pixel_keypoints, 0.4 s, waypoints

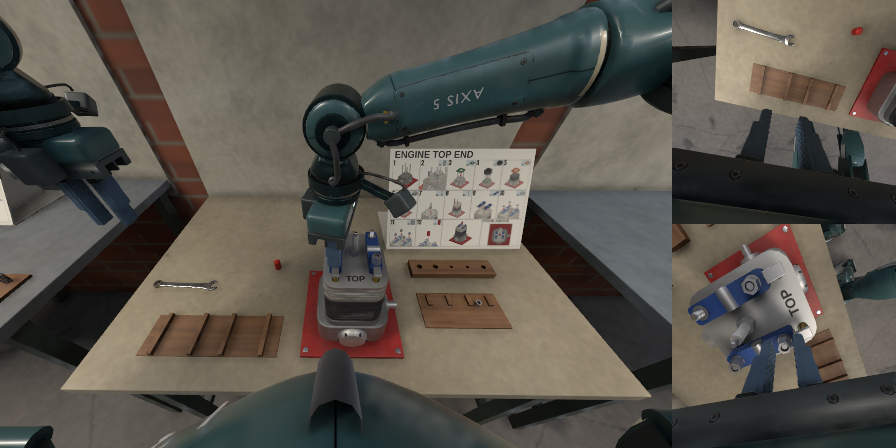R 0 49 373, 0 75 67, -24 65 -72, 21. L -332 -13 335, 0 76 65, 100 -1 0, 29. Base. Head 0 41. Camera 528, 0 -75 -66

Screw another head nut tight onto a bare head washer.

R499453501491532493507553511 L211364500
